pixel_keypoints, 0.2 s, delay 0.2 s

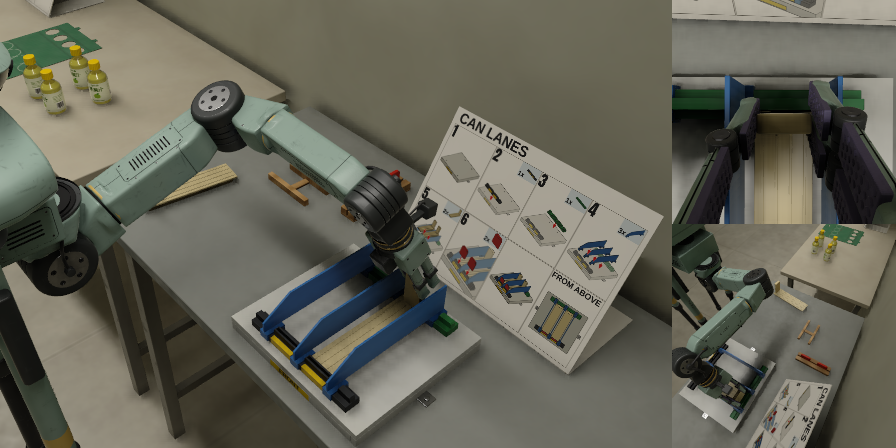R 136 89 1219, 32 50 80, 66 48 -57, 35. Base. Camera 966, 1 -76 -64

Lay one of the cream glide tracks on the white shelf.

R561526500564561503594593496
